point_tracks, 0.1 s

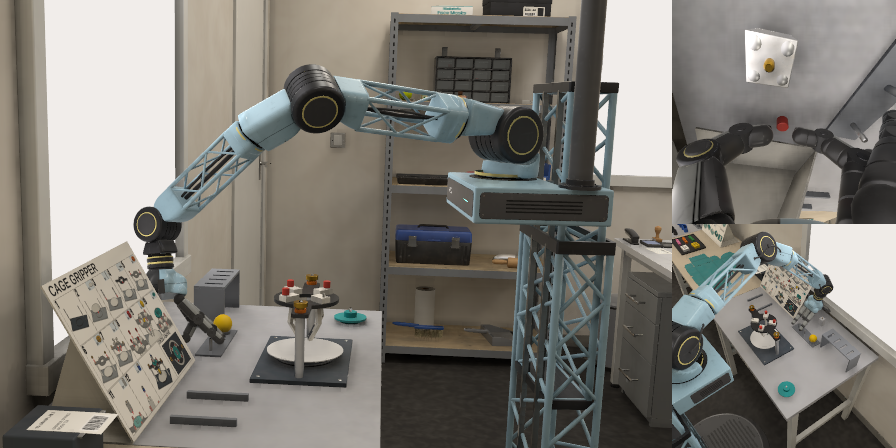R -384 277 1755, 8 99 -8, 98 -7 20, 22, tips 0 -25 157, 30 124 157, 0 20 159, -30 120 161. Base. Camera 574, 3 -99 -15
0: (161.4, 292.6, 1.765)
1: (155.3, 346.8, 1.751)
2: (174.5, 344.9, 1.760)
3: (0.000, -0.025, 0.157)
4: (0.030, 0.124, 0.157)
5: (0.000, 0.020, 0.159)
6: (-0.030, 0.120, 0.161)
base: (0.000, 0.000, 0.000)

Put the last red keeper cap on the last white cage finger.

0: (161.6, 297.9, 1.766)
1: (154.5, 352.0, 1.752)
2: (175.1, 350.1, 1.762)
3: (0.000, -0.026, 0.158)
4: (0.030, 0.125, 0.157)
5: (0.000, 0.023, 0.160)
6: (-0.030, 0.125, 0.157)
